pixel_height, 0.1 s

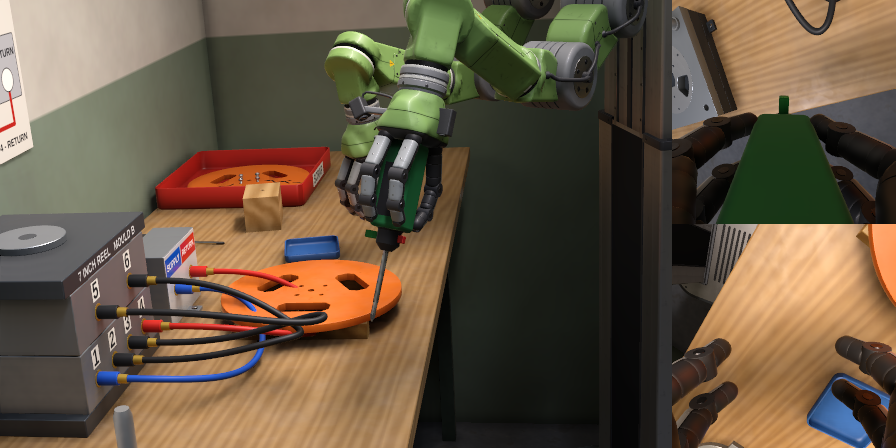R 39 505 1736, 12 99 7, -87 14 -47, 75, tips 19 -46 147, 18 45 147, -18 45 147, -18 -45 147. L 44 366 1192, -27 91 -32, 46 42 78, 35, tips 19 25 146, 18 -26 146, -18 -25 146, -18 24 146. Base. Camera 617, -2 30 95, 100 7 0

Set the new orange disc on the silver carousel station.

R379200112t500500500i500500500m500501500r500500500 L395213252500500500485t499464482i500549471m500548471r500453472 B509551483
